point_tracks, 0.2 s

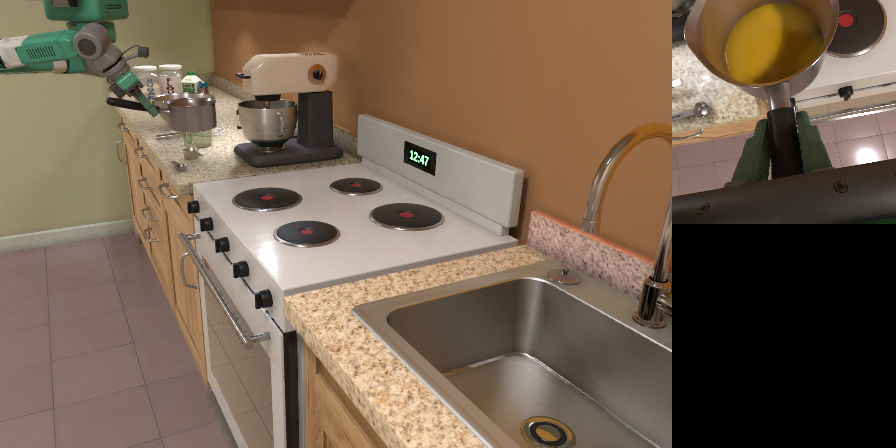R -497 -307 1580, 50 67 54, 45 33 -83, 25. Base. Camera 1441, 1 -93 -36
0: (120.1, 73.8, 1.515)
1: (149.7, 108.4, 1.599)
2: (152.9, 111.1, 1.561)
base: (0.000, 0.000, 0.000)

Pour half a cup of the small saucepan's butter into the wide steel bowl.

0: (104.4, 73.1, 1.507)
1: (135.5, 108.2, 1.584)
2: (137.3, 109.3, 1.568)
